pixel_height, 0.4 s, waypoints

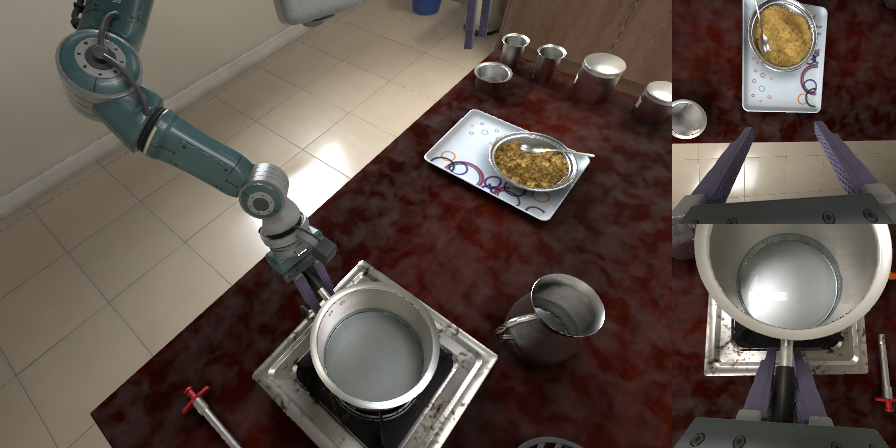R -54 584 263, 27 92 -29, -73 0 -68, 20. L 283 467 840, 5 97 -23, -55 -17 -82, 80. Camera 730, -5 81 59, 100 6 0

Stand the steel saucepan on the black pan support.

R325304145502500501516 L475036263
